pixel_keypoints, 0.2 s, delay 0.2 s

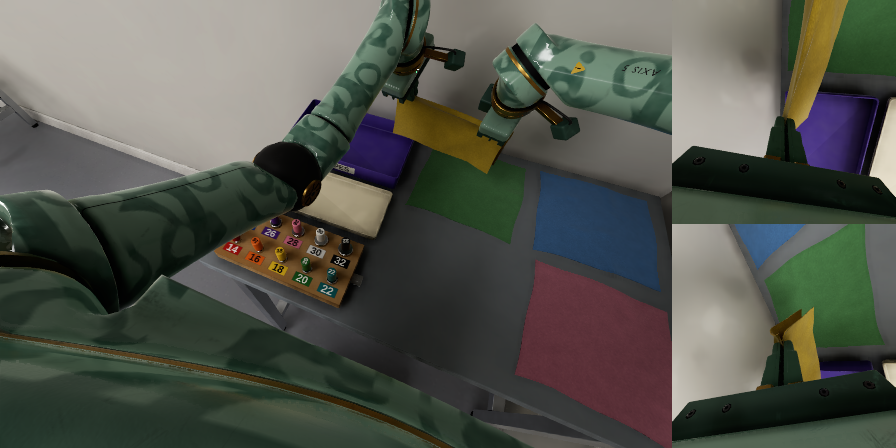R 316 -186 555, 33 6 94, -50 86 12, 3. L 163 -284 618, 32 7 94, -51 86 11, 2. Base. Camera 578, 0 -52 -86

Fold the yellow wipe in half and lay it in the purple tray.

R676314501663351501658363500 L568253500571309500575299501 B503501505
